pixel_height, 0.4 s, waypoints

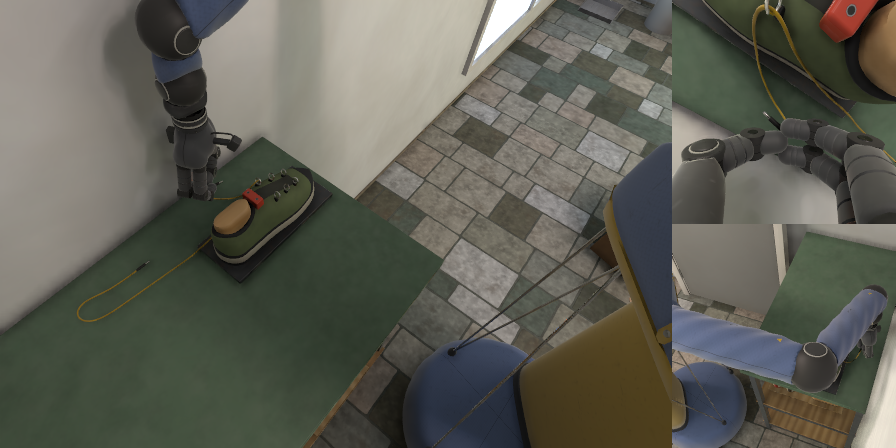R -238 710 540, -5 100 -4, -16 -5 -99, 0, tips 0 -7 158, 15 6 160, -15 5 159. Base. Camera 792, 4 84 54, 100 -5 0

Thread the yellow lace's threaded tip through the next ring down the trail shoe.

R209168142480500525500t500503498i500498499m500500500 B500500501
